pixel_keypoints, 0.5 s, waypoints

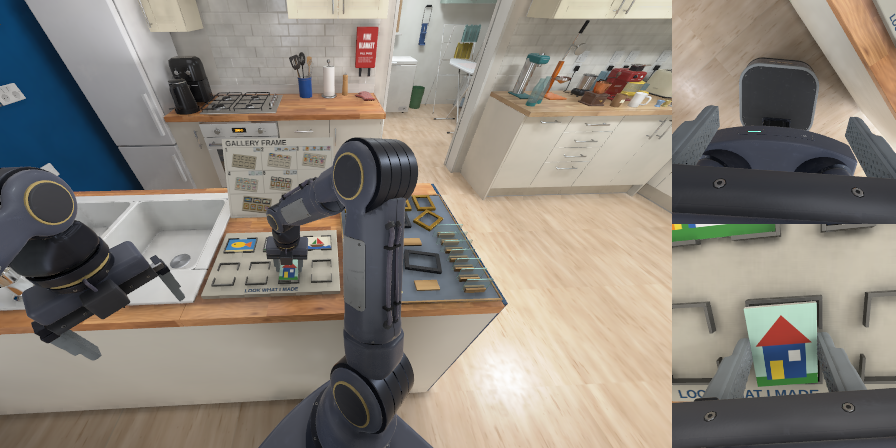R -144 134 746, -9 69 71, 99 3 10, 55. L -308 148 378, 0 74 67, 64 -51 57, 110. Base. Head -50 42. Camera 645, 0 -74 -67

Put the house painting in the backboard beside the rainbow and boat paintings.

R449528510442566509464565503 L249570500344598500252691500 B500500500 E505500
